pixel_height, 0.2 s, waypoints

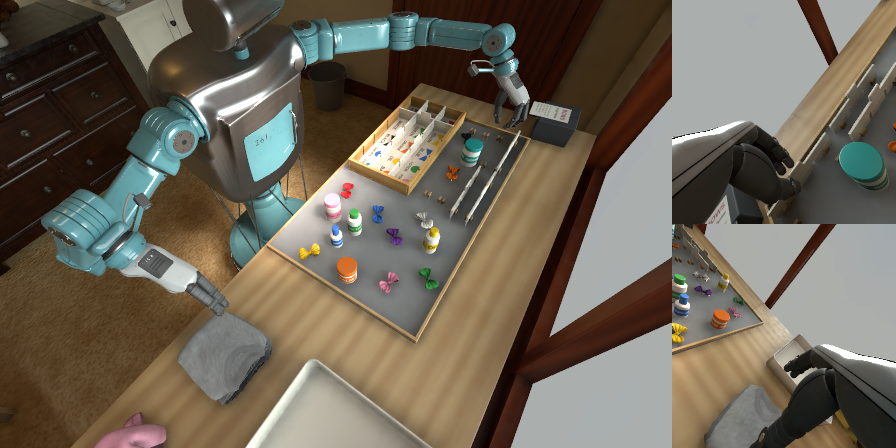R -298 551 252, 0 100 0, 90 0 -44, 96, tips 15 -12 123, 21 106 124, 4 106 125. L 456 633 811, -1 100 -1, -64 0 77, 16, tips 15 -31 125, 21 -62 126, 4 -63 126. Base. Camera 763, -5 81 59, 100 7 0

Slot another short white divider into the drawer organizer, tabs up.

R196292212500500500500t500500500 L515126127501476500501t500500500i500500500m500500500 B500500500
